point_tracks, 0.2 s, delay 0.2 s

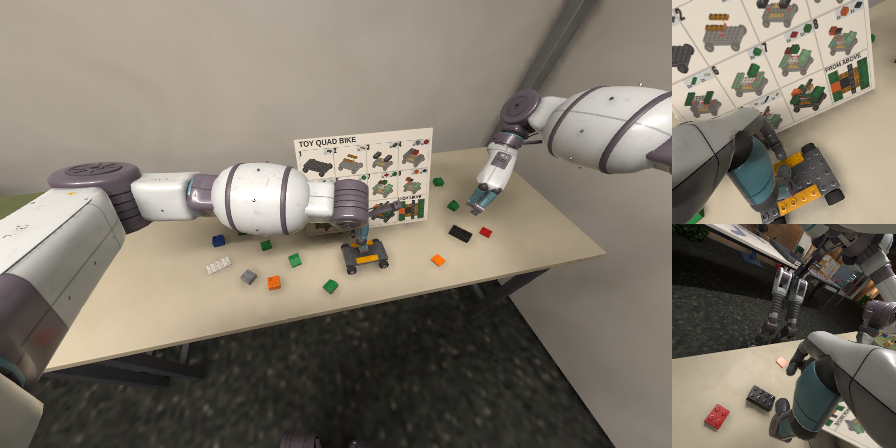R 417 -55 664, 1 63 78, -62 61 -49, 26, tips 24 26 133, 25 90 135, 9 55 93. L 74 60 681, 22 77 60, 18 57 -80, 1, tips 26 -42 135, 28 -71 136, 9 -56 79. Base. Head 6 51. Camera 606, 0 -63 -77
0: (498.4, 171.6, 0.571)
1: (478.3, 200.1, 0.675)
2: (473.4, 208.9, 0.652)
3: (0.024, 0.026, 0.133)
4: (0.025, 0.090, 0.135)
5: (0.009, 0.055, 0.093)
10: (352.7, 211.2, 0.609)
11: (360.4, 245.1, 0.673)
12: (358.6, 240.7, 0.690)
13: (0.026, -0.042, 0.135)
14: (0.028, -0.071, 0.136)
15: (0.009, -0.056, 0.079)
base: (0.000, 0.000, 0.000)
head: (0.109, 0.885)

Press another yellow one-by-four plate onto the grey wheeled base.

0: (498.6, 171.7, 0.571)
1: (478.4, 200.1, 0.675)
2: (473.6, 208.9, 0.653)
5: (0.008, 0.054, 0.093)
10: (352.7, 212.7, 0.612)
11: (360.4, 246.3, 0.675)
12: (358.6, 242.1, 0.691)
13: (0.029, -0.058, 0.127)
14: (0.030, -0.057, 0.128)
